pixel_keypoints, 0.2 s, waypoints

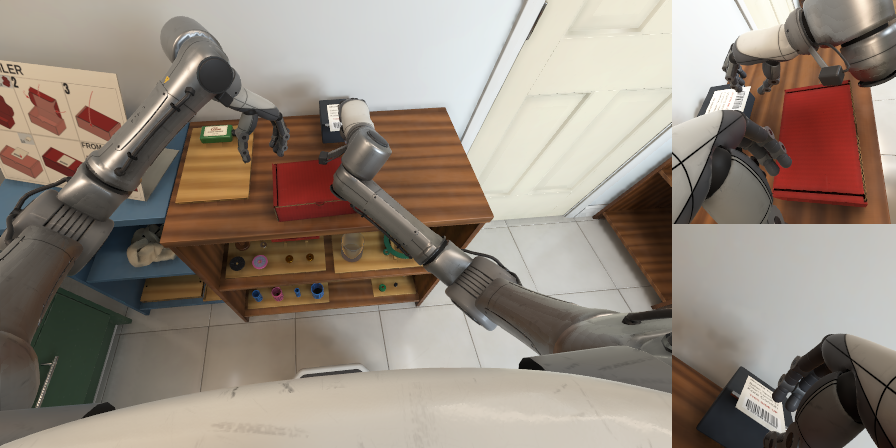R 26 -253 780, -5 -5 100, -8 -100 -5, 29, tips 15 28 134, 25 74 135, 6 73 135, -12 74 131. L -160 -157 657, -13 72 68, -76 37 -54, 60, tips 12 -13 134, 25 -88 135, 7 -89 135, -11 -89 131. Base. Camera 637, 0 -53 -85

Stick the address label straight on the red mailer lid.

R511334534509372529506339529t500499500i500500500 L425311500409400497444386502t500500500i500500500m500500500r500500500 B500500500
